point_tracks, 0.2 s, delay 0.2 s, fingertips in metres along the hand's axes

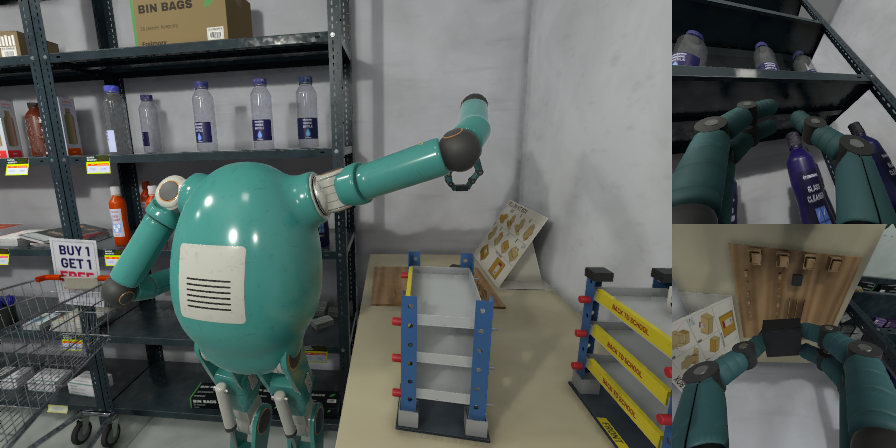R 387 -123 1160, 0 88 47, -100 0 -1, 29, tips 0 -25 145, 12 22 147, -12 22 146. L -383 -62 1387, 36 -91 22, 91 30 -27, 13, tips 0 15 145, 12 -15 146, -12 -15 146. Base. Camera 539, -3 -98 -21
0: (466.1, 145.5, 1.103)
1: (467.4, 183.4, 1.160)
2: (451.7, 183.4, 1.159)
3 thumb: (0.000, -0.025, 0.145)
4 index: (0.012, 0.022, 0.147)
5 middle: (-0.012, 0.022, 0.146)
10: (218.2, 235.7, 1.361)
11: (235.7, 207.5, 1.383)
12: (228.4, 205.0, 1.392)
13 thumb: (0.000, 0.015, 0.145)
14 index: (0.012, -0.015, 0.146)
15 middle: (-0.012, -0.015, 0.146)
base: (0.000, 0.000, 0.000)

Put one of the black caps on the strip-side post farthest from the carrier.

0: (465.6, 145.3, 1.104)
1: (464.6, 183.2, 1.160)
2: (453.7, 183.2, 1.160)
3 thumb: (0.000, -0.005, 0.139)
4 index: (0.012, 0.006, 0.141)
5 middle: (-0.012, 0.007, 0.141)
10: (217.9, 235.8, 1.361)
11: (235.5, 207.6, 1.383)
12: (228.1, 205.0, 1.392)
base: (-0.058, 0.020, -0.241)
